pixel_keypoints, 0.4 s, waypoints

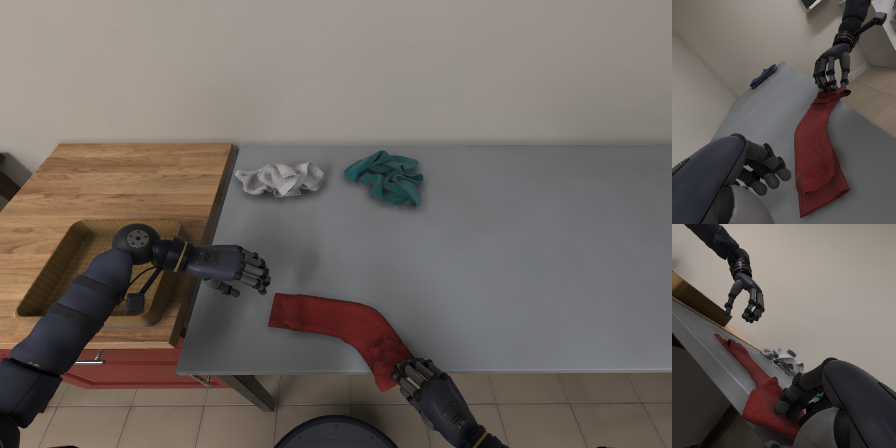R 128 311 607, -43 1 90, -44 -88 -20, 26, tips 15 27 124, 21 67 125, 5 69 124, -12 68 121, -28 67 109. L -184 139 653, 34 58 74, -94 21 27, 50, tips 15 -15 124, 21 -79 126, 4 -79 125, -12 -79 122, -28 -82 109. Base. Head 0 52. Camera 1477, 0 -62 -79

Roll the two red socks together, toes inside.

R607773487573756488558720499t500494500i500505500m500503500r500505500l500508500 L376555501399599499425593502t500500500i500500500m500500500r500500500l500500500 B500500500
